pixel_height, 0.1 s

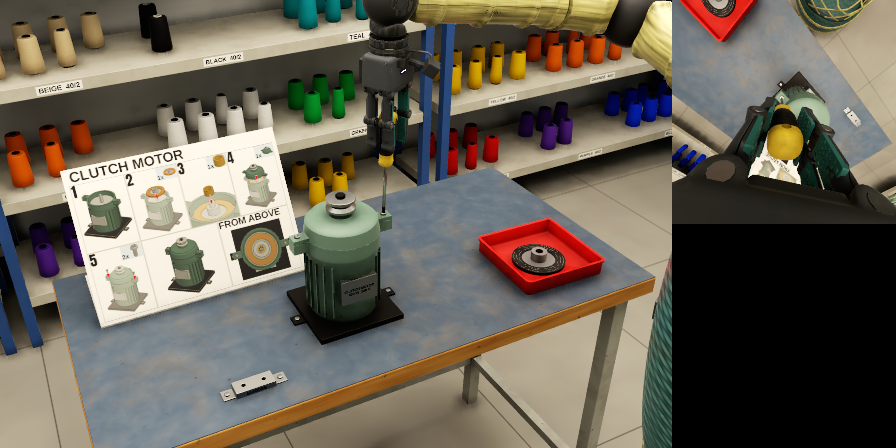R 72 533 1181, -1 100 1, -58 0 -81, 31. Base. Camera 882, -2 52 86, 100 3 0

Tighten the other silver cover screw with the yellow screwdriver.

R384134346500546500471 B500500500
